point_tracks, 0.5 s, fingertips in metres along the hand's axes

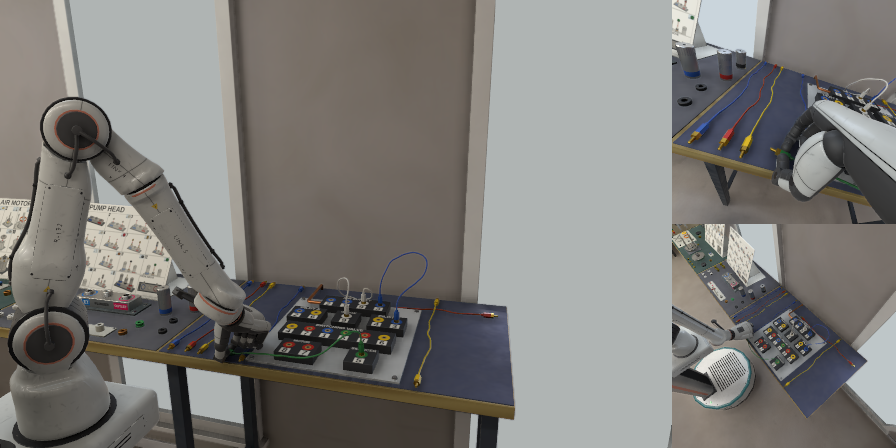R -268 329 1227, -26 87 42, 41 -29 86, 0, tips 26 52 154, 26 78 156, 9 64 90, -14 60 80, -31 59 72. Base. Camera 1477, -2 -97 -26
0: (237.0, 315.8, 1.177)
1: (226.1, 355.6, 1.218)
2: (230.9, 351.5, 1.236)
3 thumb: (0.026, 0.052, 0.154)
4 index: (0.026, 0.078, 0.156)
5 middle: (0.009, 0.064, 0.090)
6 ring: (-0.014, 0.060, 0.080)
7 little: (-0.031, 0.059, 0.072)
base: (0.000, 0.000, 0.000)

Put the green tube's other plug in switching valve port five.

0: (243.3, 303.1, 1.171)
1: (240.5, 345.7, 1.211)
2: (244.5, 341.2, 1.229)
3 thumb: (0.026, 0.067, 0.146)
4 index: (0.030, 0.062, 0.147)
5 middle: (0.009, 0.065, 0.086)
6 ring: (-0.014, 0.062, 0.077)
7 little: (-0.031, 0.060, 0.070)
